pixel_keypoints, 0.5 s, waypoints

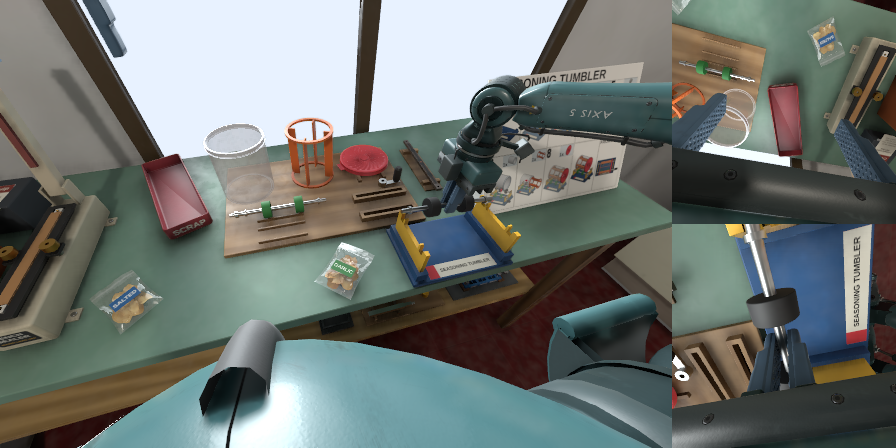R 233 -41 552, -4 68 73, 24 72 -65, 9. L -298 -185 278, 0 67 74, -97 19 -17, 110. Base. Head -15 48. Camera 478, 0 -67 -74

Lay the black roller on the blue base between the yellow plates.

R632404522607471513612481524 L110071499 B500500500
